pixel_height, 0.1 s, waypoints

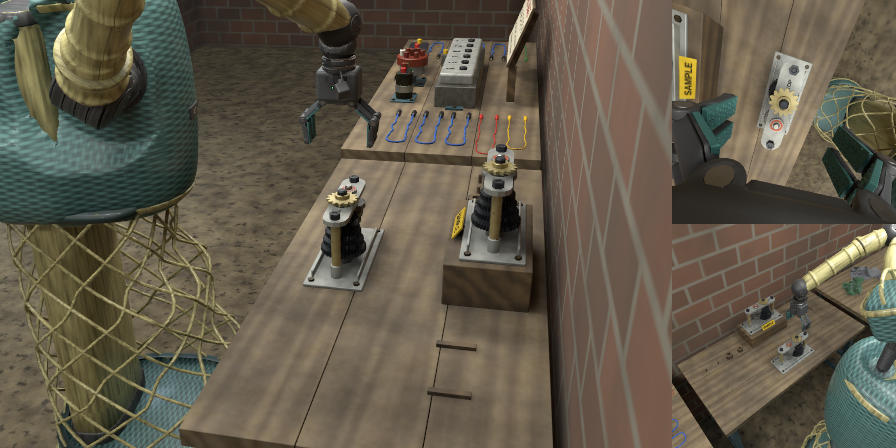R -3 508 1390, 0 100 1, -98 0 22, 112. Base. Camera 784, -1 44 90, 100 3 0

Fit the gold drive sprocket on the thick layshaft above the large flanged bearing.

R340136286500500501500 B500500500
